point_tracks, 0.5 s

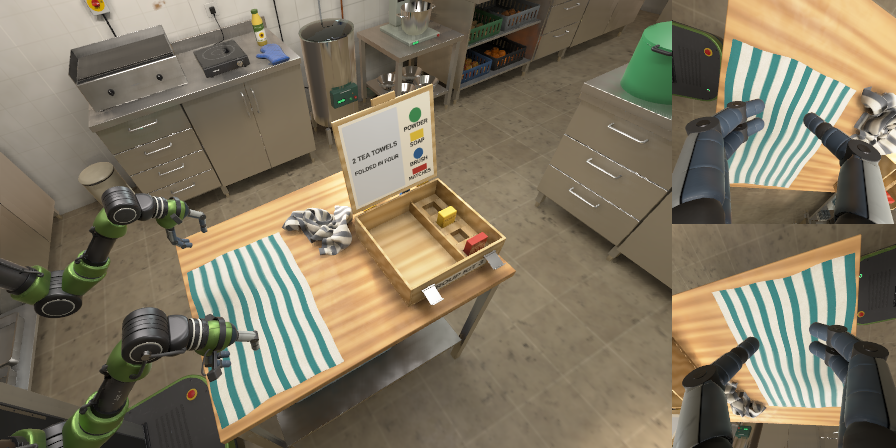R -225 299 765, 23 57 79, -92 39 -2, 55, tips 0 -37 146, 12 36 147, -12 36 147. L -437 36 1016, 22 57 79, 71 -65 27, 43, tips 0 31 145, 12 -29 147, -12 -29 146. Base. Camera 952, -11 -64 -76
0: (211.6, 335.8, 0.670)
1: (253.6, 344.7, 0.766)
2: (223.9, 357.6, 0.764)
3: (0.000, -0.037, 0.146)
4: (0.012, 0.036, 0.147)
5: (-0.012, 0.036, 0.147)
10: (169.9, 211.3, 0.921)
11: (202.2, 227.9, 1.025)
12: (185.5, 241.3, 1.008)
13: (0.000, 0.031, 0.145)
14: (0.012, -0.029, 0.147)
15: (-0.012, -0.029, 0.146)
base: (0.000, 0.000, 0.000)

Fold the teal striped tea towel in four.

0: (211.7, 338.2, 0.667)
1: (254.0, 346.6, 0.763)
2: (223.9, 359.6, 0.762)
10: (169.5, 212.3, 0.917)
11: (202.0, 228.7, 1.021)
12: (185.3, 242.1, 1.004)
14: (0.012, -0.029, 0.146)
base: (0.004, 0.022, 0.002)
